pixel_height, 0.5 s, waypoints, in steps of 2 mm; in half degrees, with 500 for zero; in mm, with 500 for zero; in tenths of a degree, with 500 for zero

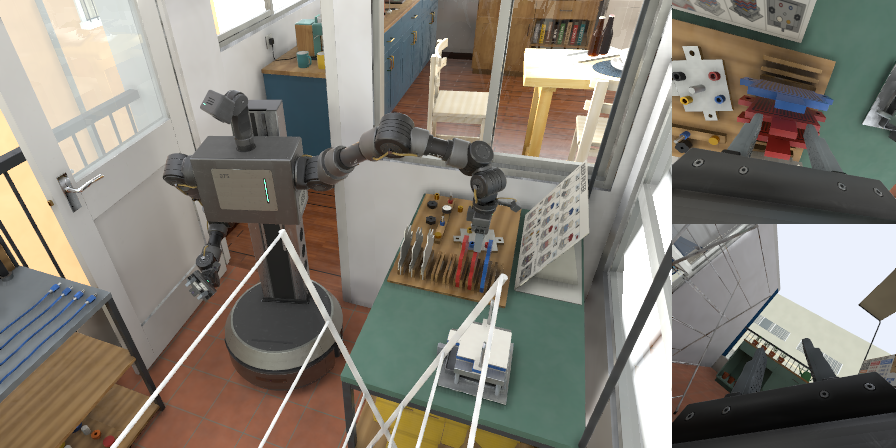R -574 1150 1208, 7 -55 -83, -61 -68 40, 50. L 378 920 1122, 0 100 0, -38 0 -93, 58. Base. Camera 1862, -4 59 80, 100 6 0

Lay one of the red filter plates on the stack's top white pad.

R194289356 L478245462499500499500 B500500500
